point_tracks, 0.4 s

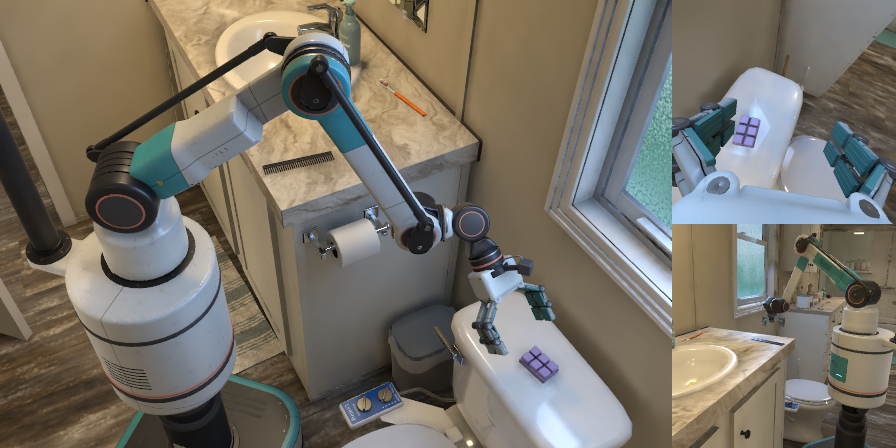R 366 220 1372, 44 89 11, -80 45 -40, 120. Camera 1604, -3 -69 -72
0: (496.2, 281.3, 1.360)
1: (546.0, 317.4, 1.400)
2: (496.6, 353.9, 1.344)

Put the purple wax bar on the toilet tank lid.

done
